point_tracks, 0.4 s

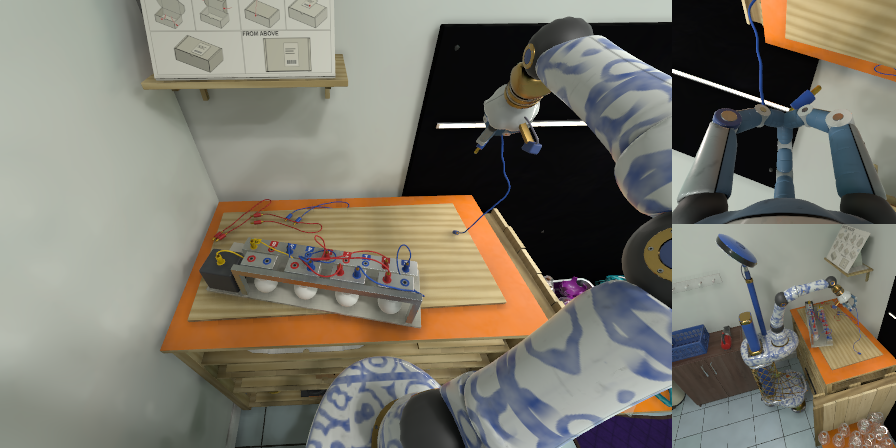R 356 -210 614, 21 11 97, -95 -22 23, 0, tips 0 -6 134, 5 4 133, -7 5 135. Base. Head -3 46. Camera 1597, 0 -70 -72
0: (513.8, 102.1, 0.497)
1: (495.6, 131.6, 0.611)
2: (486.1, 130.4, 0.616)
3: (0.000, -0.006, 0.134)
4: (0.005, 0.004, 0.133)
5: (-0.007, 0.005, 0.135)
base: (0.000, 0.000, 0.000)
head: (-0.052, 0.800)

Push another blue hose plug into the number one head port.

0: (503.9, 115.8, 0.500)
1: (487.2, 145.7, 0.613)
2: (477.7, 144.4, 0.618)
3: (0.000, 0.002, 0.127)
4: (-0.004, -0.002, 0.126)
5: (0.005, -0.003, 0.125)
head: (-0.052, 0.801)
